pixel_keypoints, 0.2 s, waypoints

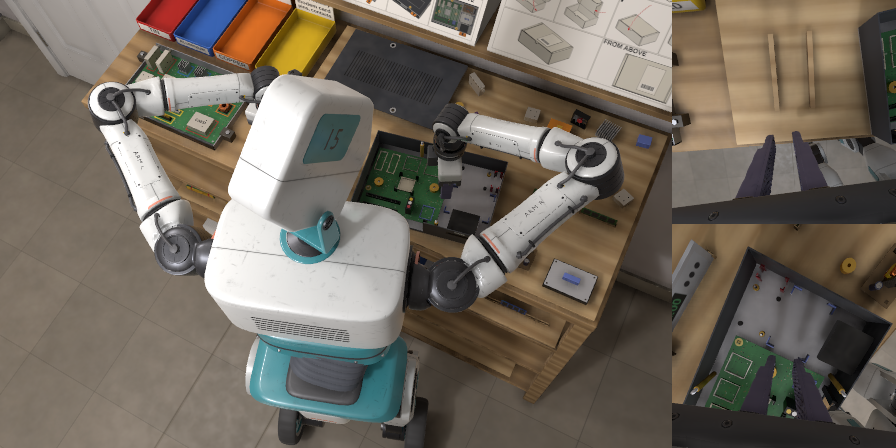R 254 -84 1561, 10 44 89, -3 90 -44, 26. L -115 -166 1598, 10 45 89, 90 33 -27, 26. Base. Camera 1448, -10 -44 -89

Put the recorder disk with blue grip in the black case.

R628414478624443479624466480 L442350500459398500442389500
